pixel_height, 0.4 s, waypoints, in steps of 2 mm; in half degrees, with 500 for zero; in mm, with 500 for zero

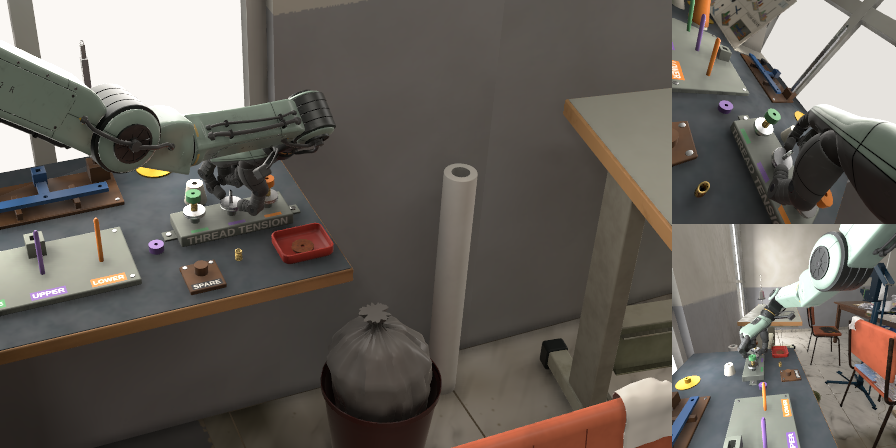R -161 1096 1577, -9 99 8, -81 -12 57, 15, tips 23 32 128, 23 80 131, 8 53 76, -14 51 68. Camera 1916, 1 58 81, 100 -1 0

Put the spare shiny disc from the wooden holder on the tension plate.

R231203409500500500498t500501500i500498500m500500500r500500501
